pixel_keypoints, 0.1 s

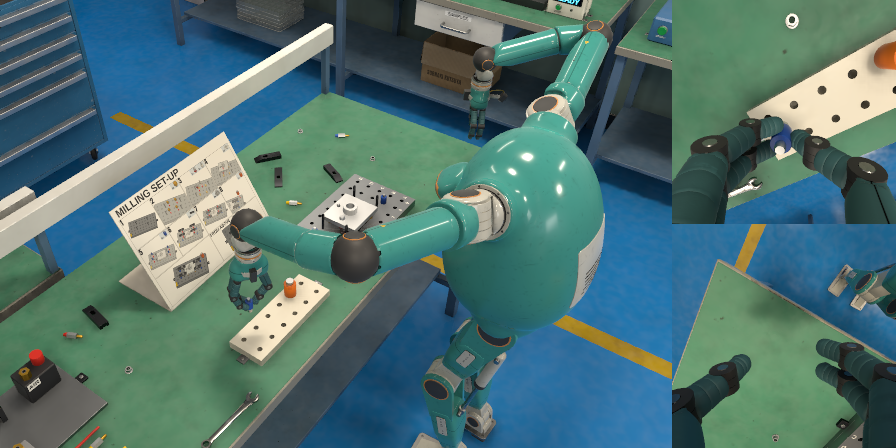R 426 -298 2089, -2 75 66, -4 66 -75, 56, tips 0 -37 145, 12 35 147, -12 35 146. L -204 181 1583, -6 76 65, 92 -21 33, 6, tips 0 13 145, 12 -9 146, -12 -12 146. Base. Camera 1311, 1 -75 -66

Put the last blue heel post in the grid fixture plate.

R641306500t500500500i500500500m500501500 L424535521429588519421590521t500488495i500508497m500509496 B500500500
